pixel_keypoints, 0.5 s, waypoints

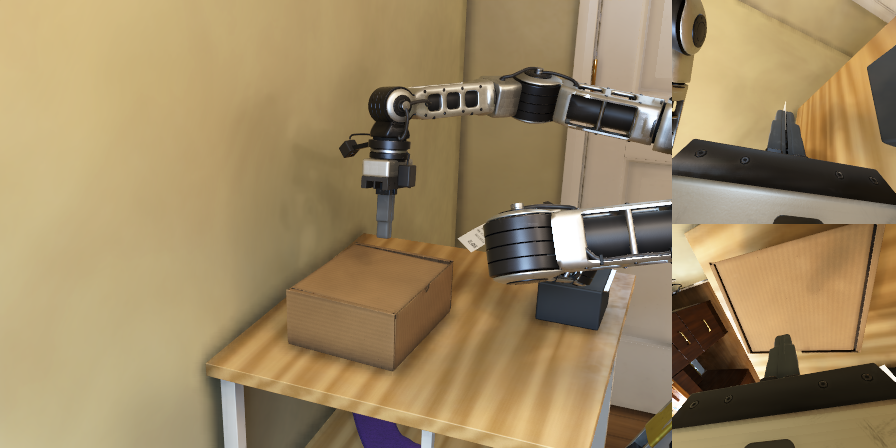R 81 11 1353, -5 99 13, 43 -9 90, 0. L 320 -2 1411, -21 -28 94, 16 94 32, 0. Base. Camera 652, 0 -94 -34

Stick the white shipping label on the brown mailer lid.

R548397489542506493546503493 L701529502655508494654496495 B500500500
